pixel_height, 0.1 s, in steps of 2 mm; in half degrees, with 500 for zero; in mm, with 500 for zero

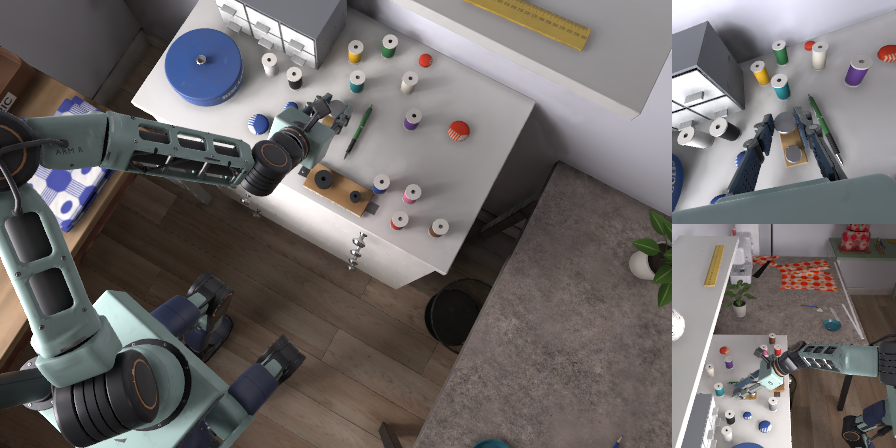R -4 948 408, 39 66 64, 85 1 -53, 37. Camera 1851, 0 98 18, 100 0 0

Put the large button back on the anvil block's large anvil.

R334107453500500500490
